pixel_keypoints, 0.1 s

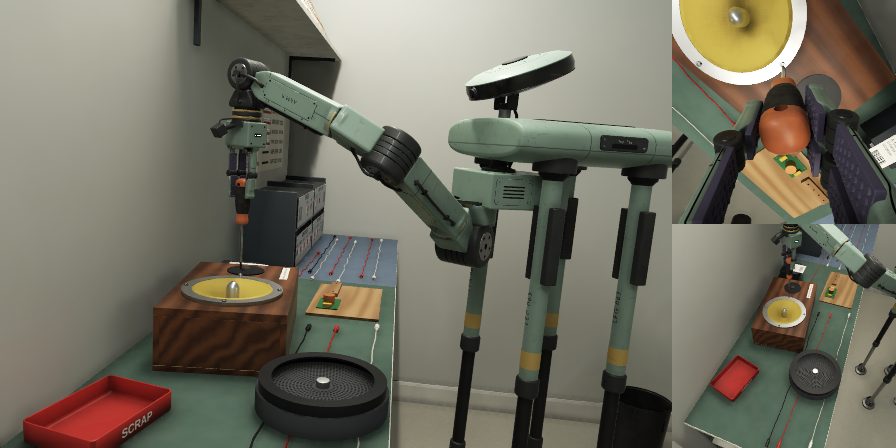R -205 -77 1258, -7 99 15, -71 -15 68, 31. Base. Camera 462, 7 -99 -15

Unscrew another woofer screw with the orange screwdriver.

R410364503408445509407444496 B500500500
